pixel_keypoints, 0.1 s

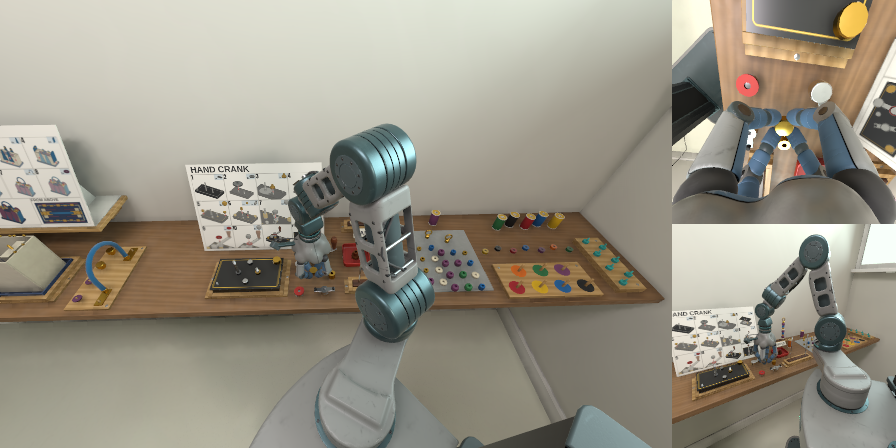R -70 143 835, 0 71 71, 59 -57 57, 18, tips 0 -18 156, 18 0 157, 0 18 156, -18 0 156. Base. Head -43 45. Camera 741, 0 -71 -71

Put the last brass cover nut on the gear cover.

R464521469467564476469555469t500521488i466500477m500468478r533500477 B500500500
